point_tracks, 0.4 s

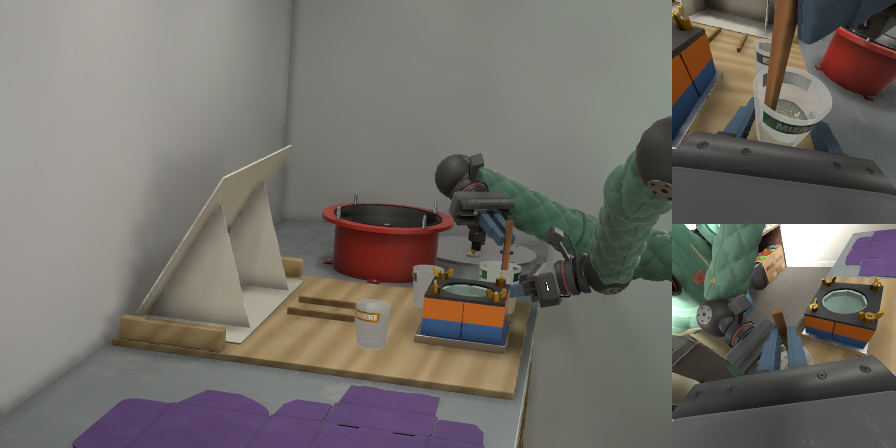R 305 25 2032, 33 56 -76, -92 1 -39, 11. L 293 121 2063, -91 19 36, 33 -17 93, 68. Base. Camera 576, 7 -98 -21
0: (475.2, 200.4, 2.123)
1: (510.4, 236.4, 2.038)
2: (495.8, 236.7, 2.026)
10: (558.5, 277.4, 2.020)
11: (498.9, 283.6, 2.104)
12: (489.6, 294.3, 2.023)
base: (0.000, 0.000, 0.000)

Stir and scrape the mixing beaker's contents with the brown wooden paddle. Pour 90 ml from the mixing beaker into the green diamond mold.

0: (460.9, 194.2, 2.178)
1: (491.9, 229.0, 2.091)
2: (482.4, 229.2, 2.083)
10: (559.1, 277.1, 2.021)
11: (499.3, 283.5, 2.103)
12: (490.4, 293.8, 2.025)
